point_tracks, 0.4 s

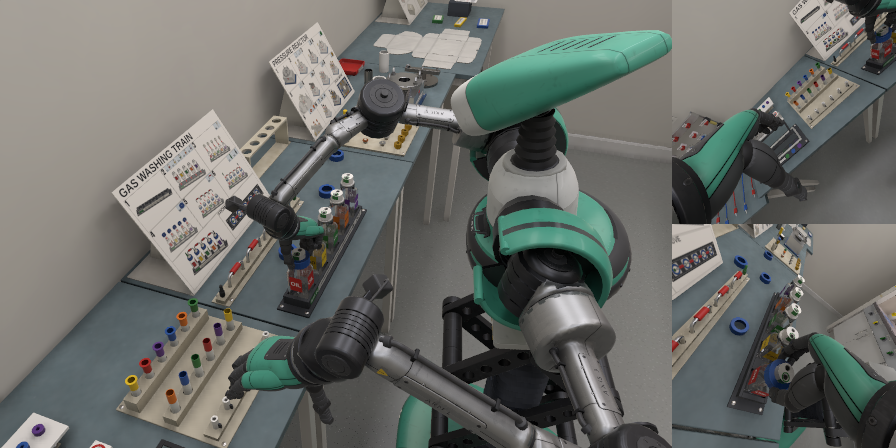R -81 72 1174, 2 79 61, 50 -54 68, 41, tips 16 19 124, 24 76 126, 6 75 125, -10 43 56, -22 42 51. L -64 226 702, 3 79 62, 86 29 -41, 96, tips 15 12 123, 21 -106 124, 4 -106 125, -13 -107 122, -28 -104 102. Base. Camera 908, -2 -79 -62
0: (294.3, 212.2, 1.100)
1: (290.2, 264.3, 1.153)
2: (305.4, 248.0, 1.195)
3: (0.016, 0.019, 0.124)
4: (0.024, 0.076, 0.126)
5: (0.006, 0.075, 0.125)
6: (-0.010, 0.043, 0.056)
7: (-0.022, 0.042, 0.051)
10: (278.3, 335.0, 0.628)
11: (324.4, 414.3, 0.679)
12: (251.3, 376.8, 0.726)
13: (0.015, 0.012, 0.123)
14: (0.021, -0.106, 0.124)
15: (0.004, -0.106, 0.125)
16: (-0.013, -0.107, 0.122)
17: (-0.028, -0.104, 0.102)
base: (0.000, 0.000, 0.000)

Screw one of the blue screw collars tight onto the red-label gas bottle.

0: (294.1, 212.2, 1.101)
1: (289.1, 265.0, 1.152)
2: (306.4, 247.3, 1.197)
3: (0.015, 0.015, 0.124)
4: (0.025, 0.079, 0.126)
5: (0.006, 0.079, 0.125)
6: (-0.010, 0.042, 0.056)
7: (-0.021, 0.041, 0.051)
10: (278.6, 334.5, 0.629)
11: (324.7, 413.9, 0.679)
12: (251.6, 376.4, 0.727)
